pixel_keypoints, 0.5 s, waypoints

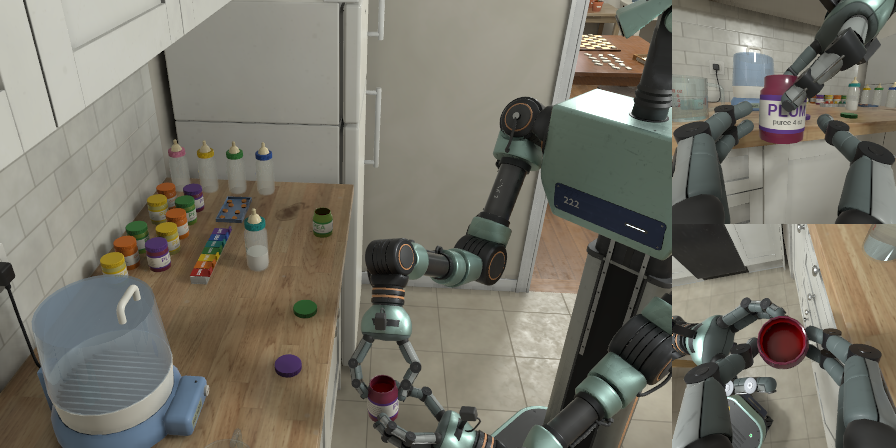R 81 290 1013, -8 98 -19, -98 -4 18, 46, tips 0 -33 145, 12 30 146, -12 30 146. L 98 319 1018, -90 -41 17, 37 -46 81, 72, tips 0 46 145, 12 -42 146, -12 -43 147. Camera 1753, 0 -86 -51

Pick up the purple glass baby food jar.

R550643499560748501531744498t500525493i500481495m500481495 L613813502556743495544788508t500491500i500509500m500509500
